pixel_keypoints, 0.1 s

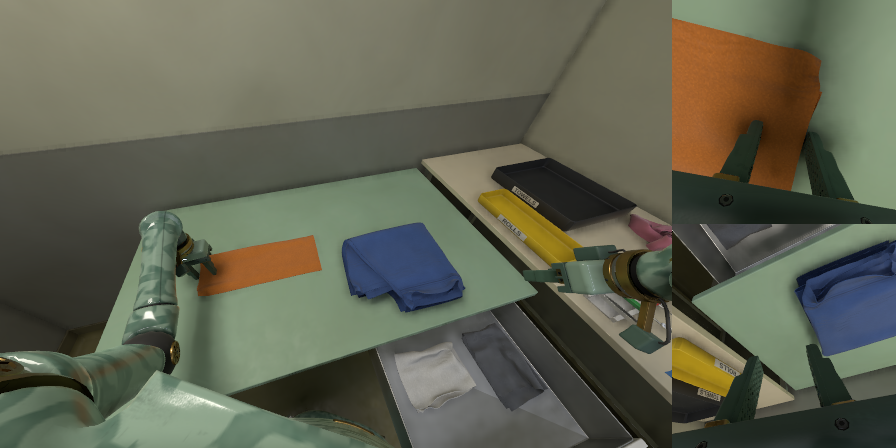R 410 100 441, -4 21 98, -100 6 -5, 44. L -405 150 690, 7 68 73, -96 25 -14, 42. Base. Head 15 46. Camera 1415, 0 -69 -72

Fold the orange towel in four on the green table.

R783575501 L346537502360575502378568501 B500500500
